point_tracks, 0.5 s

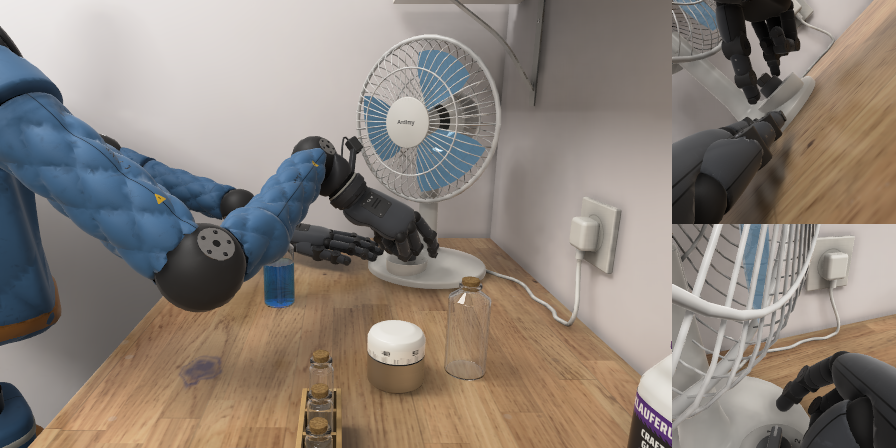R 119 42 832, 32 68 66, 78 21 -59, 49, tips 16 1 124, 28 90 125, 6 44 75, -13 40 66. L -9 107 938, 41 86 28, -90 35 25, 28, tips 58 -103 74, 33 -143 96, 6 -153 101, -22 -144 97. Camera 1210, 0 -97 -24
0: (387.7, 197.5, 0.752)
1: (387.9, 243.2, 0.852)
2: (423.3, 253.0, 0.812)
3: (0.016, 0.001, 0.124)
4: (0.028, 0.090, 0.125)
5: (0.006, 0.044, 0.075)
6: (-0.013, 0.040, 0.066)
10: (303.0, 224.7, 0.903)
11: (319.0, 283.1, 0.944)
12: (341.7, 275.0, 0.931)
13: (0.058, -0.103, 0.074)
14: (0.033, -0.143, 0.096)
15: (0.006, -0.153, 0.101)
16: (-0.022, -0.144, 0.097)

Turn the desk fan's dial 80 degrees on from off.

0: (381.6, 194.5, 0.723)
1: (381.3, 245.6, 0.819)
2: (419.6, 252.4, 0.782)
3: (0.017, 0.001, 0.124)
4: (0.027, 0.091, 0.125)
10: (302.1, 214.1, 0.897)
11: (316.7, 273.4, 0.937)
12: (337.6, 266.7, 0.927)
13: (0.057, -0.103, 0.074)
14: (0.032, -0.140, 0.099)
15: (0.006, -0.146, 0.109)
